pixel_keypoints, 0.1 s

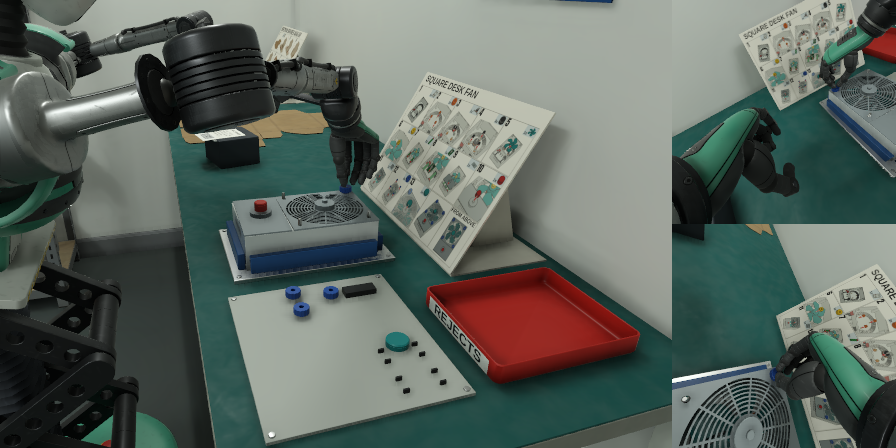R 18 -85 997, -2 91 41, 38 -37 85, 1, tips 16 41 122, 21 56 124, 4 59 124, -12 59 122, -27 60 109. L -176 -222 1110, 5 99 13, -98 7 -21, 31, tips 16 -15 107, 16 -78 107, 6 -43 74, -10 -40 66, -22 -39 59. Base. Camera 433, 2 -91 -42

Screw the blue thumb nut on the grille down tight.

R510347504506442506510438502t501514495i500492498m500495499l500500500 L413256500407344501428342499t499500500i500500500m500500500r500500500l500500500 B500500500
